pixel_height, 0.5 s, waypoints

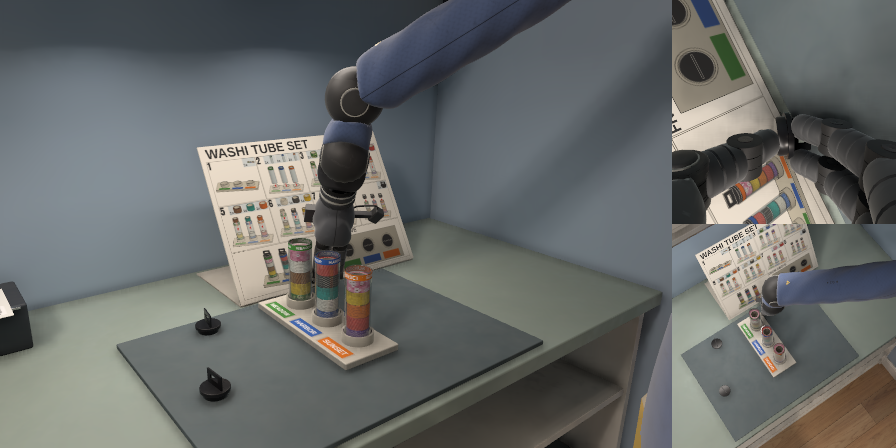R -19 392 1007, -13 87 48, 3 49 -87, 7, tips 0 -14 176, 15 15 178, -15 16 178. Base. Camera 442, 0 29 96, 100 -1 0

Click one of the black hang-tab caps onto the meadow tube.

R333255072481513518493t500512495i500491497m500491497 B500500500
